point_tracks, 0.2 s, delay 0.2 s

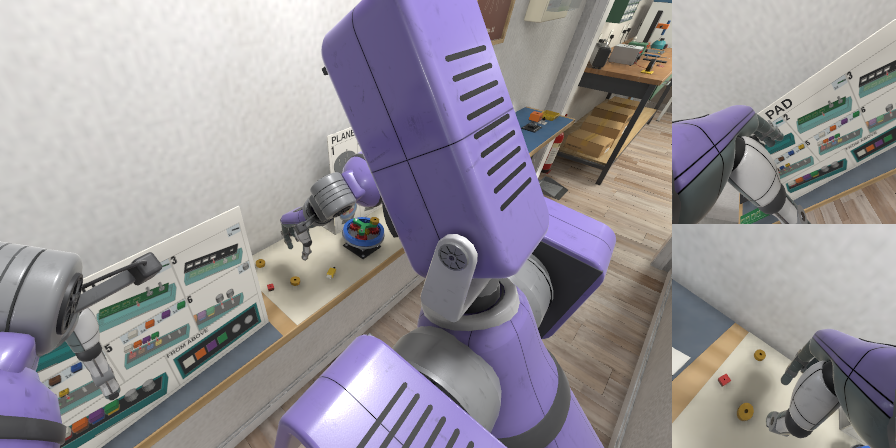R -92 61 829, -2 79 61, -70 -44 56, 23, tips 15 20 124, 15 73 126, 7 43 74, -10 40 66. L -286 151 401, -3 80 61, 76 41 -50, 96, tips 15 12 123, 21 -106 124, 4 -106 125, -13 -107 122. Base. Camera 1544, 3 -80 -61
0: (293.4, 207.2, 0.756)
1: (302.0, 253.0, 0.817)
2: (290.6, 244.3, 0.841)
3: (0.015, 0.020, 0.124)
4: (0.015, 0.073, 0.126)
5: (0.007, 0.043, 0.074)
6: (-0.010, 0.040, 0.066)
10: (35.1, 282.3, 0.328)
11: (108.6, 386.8, 0.372)
12: (67.9, 326.3, 0.430)
13: (0.015, 0.012, 0.123)
14: (0.021, -0.106, 0.124)
15: (0.004, -0.106, 0.125)
16: (-0.013, -0.107, 0.122)
base: (0.000, 0.000, 0.000)

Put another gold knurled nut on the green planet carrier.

0: (291.0, 227.4, 0.782)
1: (299.0, 270.5, 0.843)
2: (287.9, 261.5, 0.867)
3: (0.015, 0.021, 0.124)
5: (0.007, 0.043, 0.073)
10: (35.4, 282.1, 0.328)
11: (108.8, 386.7, 0.372)
12: (68.0, 326.1, 0.430)
